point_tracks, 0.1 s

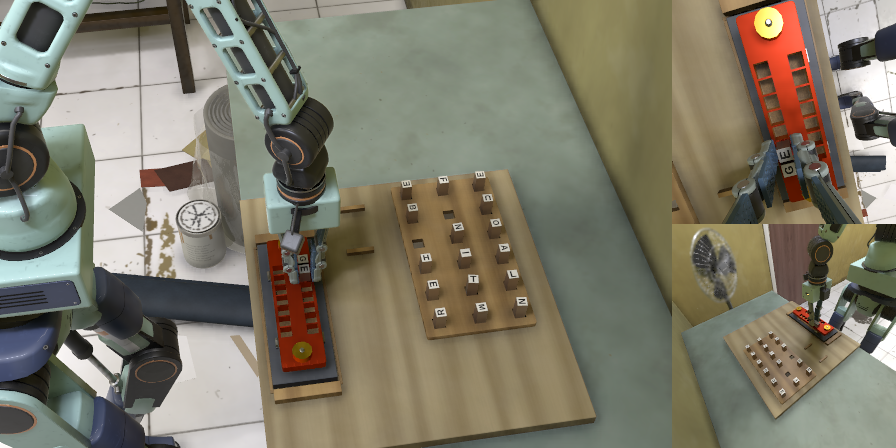R -45 64 1334, 0 62 78, -99 11 -9, 19. Base. Camera 1162, 0 -62 -78
0: (301.6, 214.8, 1.240)
1: (316.9, 265.4, 1.336)
2: (290.1, 268.5, 1.332)
base: (0.000, 0.000, 0.000)

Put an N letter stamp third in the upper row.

0: (301.5, 212.9, 1.237)
1: (316.9, 263.8, 1.332)
2: (290.0, 266.9, 1.329)
